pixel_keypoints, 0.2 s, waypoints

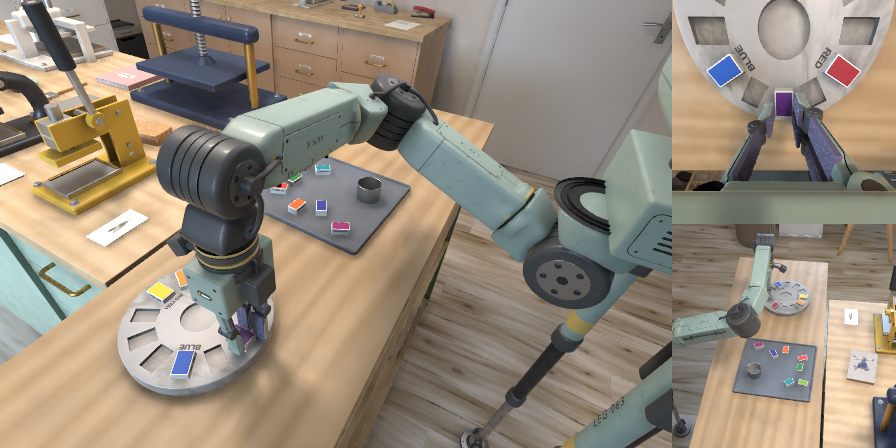R -120 142 478, -5 76 64, 48 -55 69, 22. Base. Camera 466, 5 -76 -64

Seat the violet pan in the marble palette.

R397572506399679509417648502 B500500500
